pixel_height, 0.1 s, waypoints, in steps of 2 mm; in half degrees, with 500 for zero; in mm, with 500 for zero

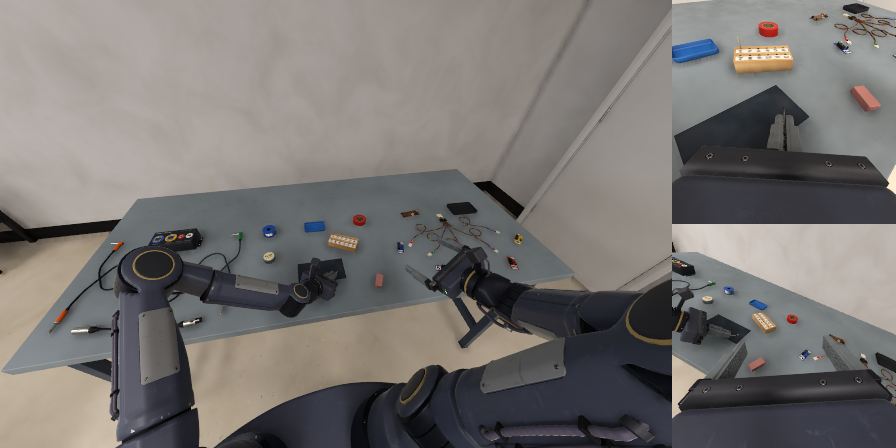R 239 465 380, -44 34 83, 78 -31 55, 110. L -12 672 458, 45 54 71, 85 0 -53, 2. Camera 1540, 0 68 73, 100 0 0

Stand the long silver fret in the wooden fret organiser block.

R425254538500500500500 L332272441499501501503
